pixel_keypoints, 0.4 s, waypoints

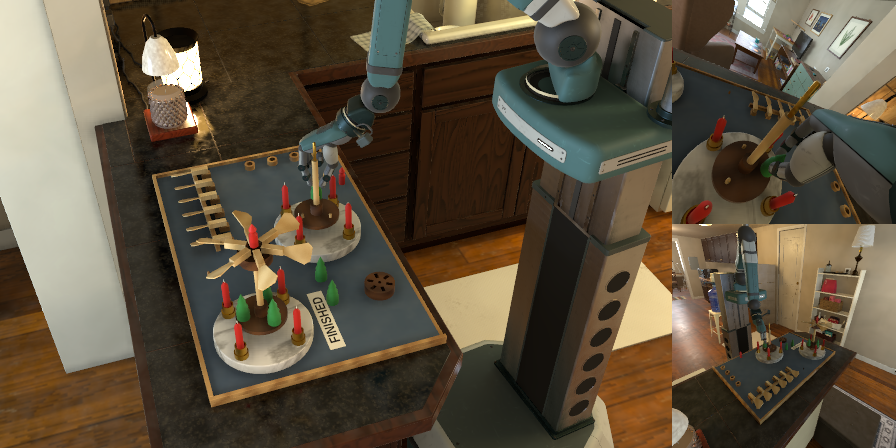R -41 -89 1600, -6 84 54, -97 -18 16, 2, tips 15 34 124, 17 57 125, 7 45 63. Base. Camera 2008, -1 -76 -65

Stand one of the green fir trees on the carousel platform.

R482366506483443506476442506t502515495i502486494m500500500 B500500500
